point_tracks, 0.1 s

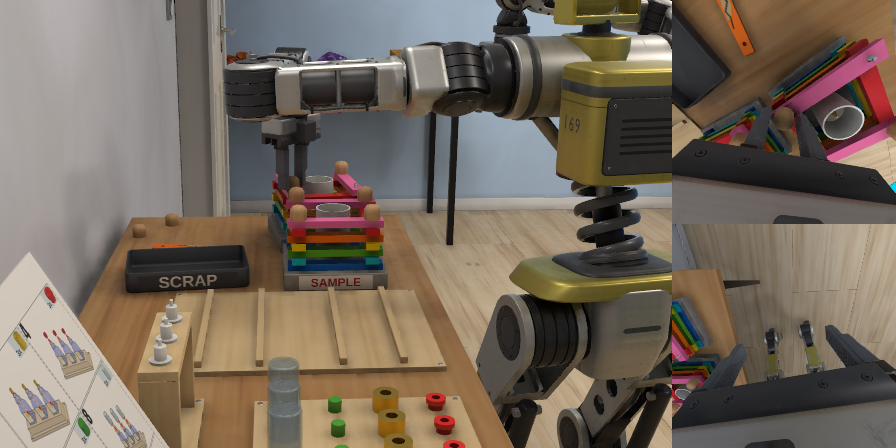R 333 -232 1768, -1 96 28, 97 -6 24, 110. L -80 -79 1655, -1 96 28, 61 -22 76, 36. Base. Camera 509, 1 -96 -28
0: (509.8, 41.4, 1.734)
1: (474.9, 105.0, 1.752)
2: (536.5, 103.0, 1.784)
10: (290.6, 114.1, 1.621)
11: (300.6, 176.8, 1.676)
12: (280.8, 182.3, 1.633)
base: (0.000, 0.000, 0.000)

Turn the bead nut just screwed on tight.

0: (509.8, 41.3, 1.734)
1: (474.9, 104.9, 1.752)
2: (536.6, 102.9, 1.784)
10: (290.5, 114.2, 1.621)
11: (294.2, 176.2, 1.681)
12: (287.2, 183.1, 1.628)
